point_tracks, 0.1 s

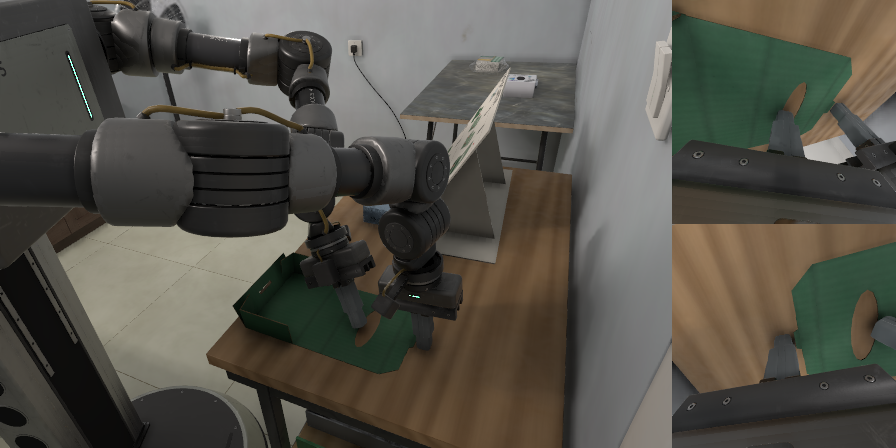R 136 179 677, 16 86 49, -88 -10 46, 0. L 36 156 718, 36 93 7, 79 -27 -55, 0. Camera 536, -7 -84 -54
0: (418.0, 276.9, 0.618)
1: (429.7, 340.3, 0.672)
2: (417.1, 337.5, 0.681)
10: (330.4, 250.3, 0.711)
11: (361.9, 317.1, 0.713)
12: (352.0, 318.9, 0.724)

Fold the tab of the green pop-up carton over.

0: (416.0, 277.5, 0.621)
1: (427.7, 340.6, 0.675)
2: (415.1, 337.8, 0.684)
10: (330.4, 253.6, 0.714)
11: (361.2, 320.3, 0.717)
12: (351.1, 321.9, 0.728)
